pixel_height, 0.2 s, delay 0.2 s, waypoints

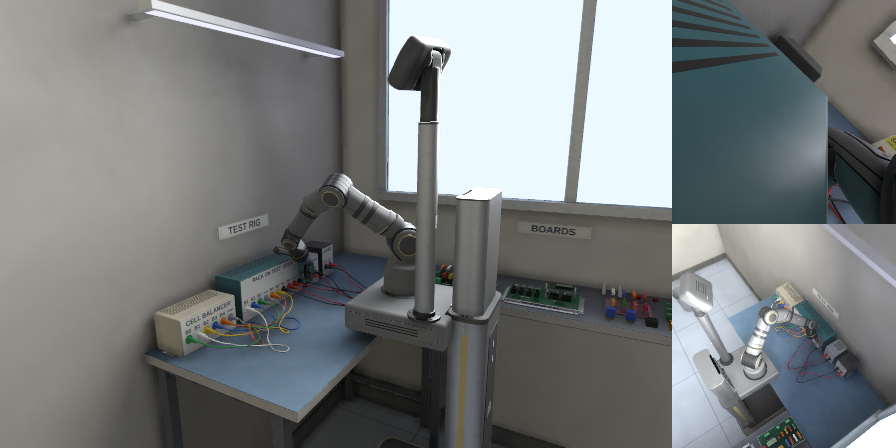R -130 573 1572, -8 100 0, 58 5 81, 5, tips 10 29 104, 17 47 105, 3 46 105. Base. Camera 625, 0 22 98, 100 2 0

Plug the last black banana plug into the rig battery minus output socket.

R301279053501499501495t506526488i499481492m501490495 B501500500
